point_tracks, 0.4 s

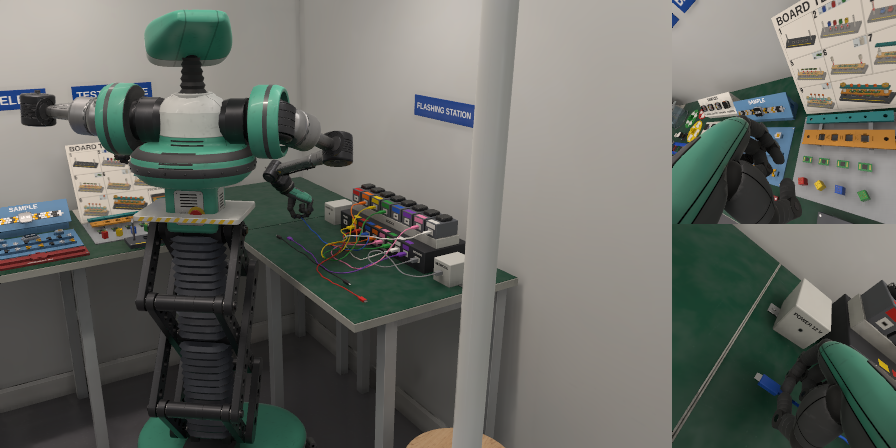R -125 -14 2315, 0 95 33, 90 -14 41, 0, tips 18 41 105, 19 55 107, 7 45 63, -10 42 56, -22 42 51. L -690 -195 2179, -1 95 32, 93 12 -34, 8, tips 18 -31 107, 18 -64 108, 6 -44 75, -10 -40 66, -21 -39 59. Base. Camera 763, 0 -95 -32
0: (299.4, 186.6, 2.275)
1: (297.5, 219.4, 2.310)
2: (302.7, 218.6, 2.319)
3: (0.018, 0.041, 0.105)
4: (0.019, 0.055, 0.107)
5: (0.007, 0.045, 0.063)
6: (-0.010, 0.042, 0.056)
7: (-0.022, 0.042, 0.051)
10: (126.3, 129.5, 2.141)
11: (133.3, 165.3, 2.174)
12: (126.3, 164.6, 2.184)
13: (0.018, -0.031, 0.107)
14: (0.018, -0.064, 0.108)
15: (0.006, -0.044, 0.075)
16: (-0.010, -0.040, 0.066)
17: (-0.021, -0.039, 0.059)
base: (0.000, 0.000, 0.000)

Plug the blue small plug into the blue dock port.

0: (307.8, 172.3, 2.219)
1: (305.8, 205.7, 2.258)
2: (311.5, 205.4, 2.261)
3: (0.022, 0.063, 0.089)
4: (0.024, 0.033, 0.091)
5: (0.007, 0.044, 0.063)
6: (-0.011, 0.043, 0.056)
7: (-0.021, 0.041, 0.051)
10: (126.3, 129.5, 2.141)
11: (133.3, 165.4, 2.174)
12: (126.3, 164.6, 2.184)
13: (0.018, -0.030, 0.107)
16: (-0.010, -0.040, 0.065)
17: (-0.022, -0.039, 0.059)
